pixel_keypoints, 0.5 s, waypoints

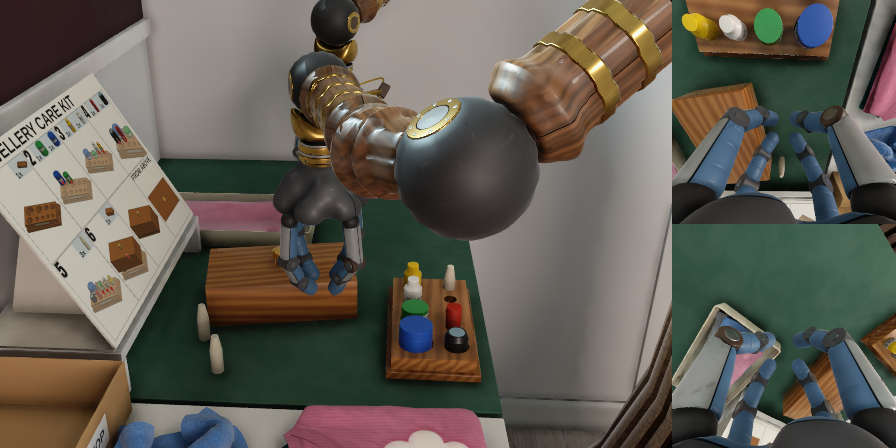R 1 -86 1354, 1 90 44, -14 44 -89, 43, tips 0 -31 179, 30 0 179, 0 31 179, -31 0 179. L -18 75 1063, 1 90 44, 67 32 -67, 30, tips 0 25 179, 24 0 179, 0 -24 179, -24 0 179. Base. Camera 652, -1 -90 -44

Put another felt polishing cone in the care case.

R499335500502418502497439498i500500500m500501500r500500500 L373513452391641454371619455t500500500i500500499m500500500r500500500 B500500500
